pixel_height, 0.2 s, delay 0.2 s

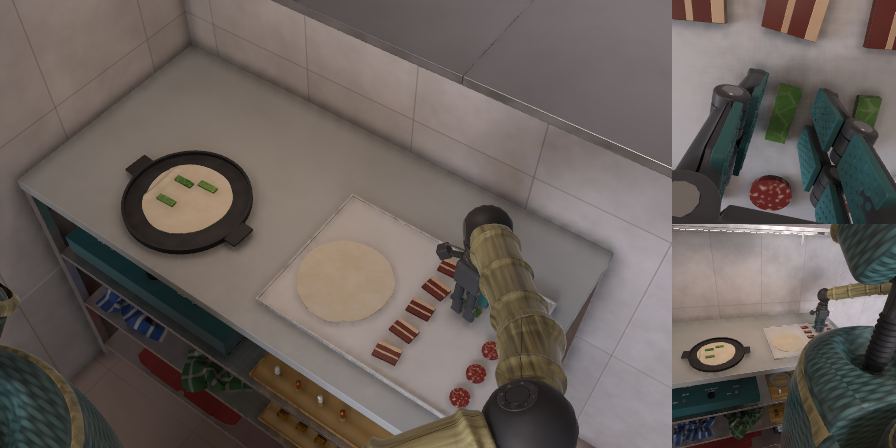R 250 1310 840, 0 100 -1, 71 1 71, 35. Camera 1340, -1 78 62, 100 1 0

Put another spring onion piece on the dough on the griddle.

R470303023500497500486
